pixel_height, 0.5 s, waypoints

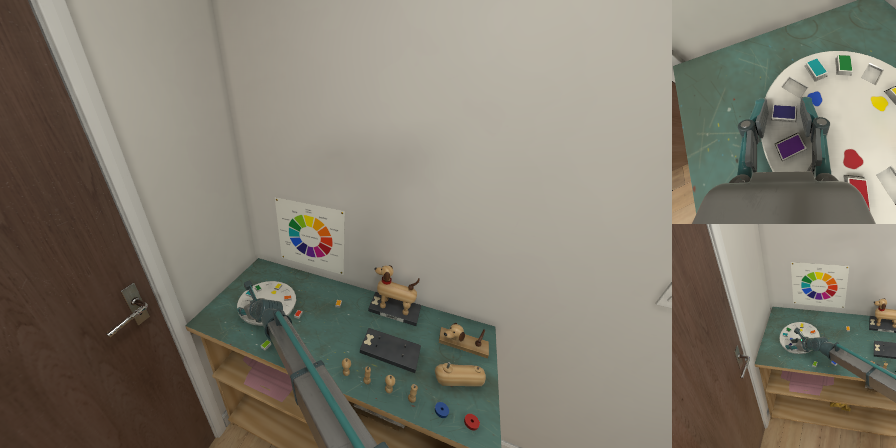R -347 860 818, -57 56 60, 73 0 68, 42. Base. Camera 894, 0 51 86, 100 0 0

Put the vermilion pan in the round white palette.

R248302058501498500500 B500500500
